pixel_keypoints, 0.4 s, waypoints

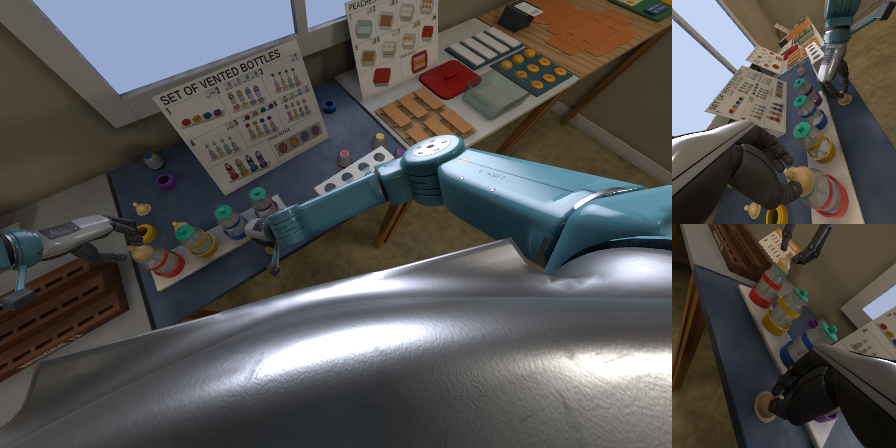R -190 54 640, 0 42 91, -89 -41 19, 4, tips 15 36 124, 21 54 125, 4 55 125. L -457 54 503, 0 42 91, -44 81 -38, 24, tips 15 -27 124, 22 -66 126, 4 -67 125. Base. Camera 645, 0 -42 -91

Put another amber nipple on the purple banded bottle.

R410484401428518420423514418t500506498i499496499m500496499 L221475498275526500288503496t500501501i500500500m500500500 B500500500
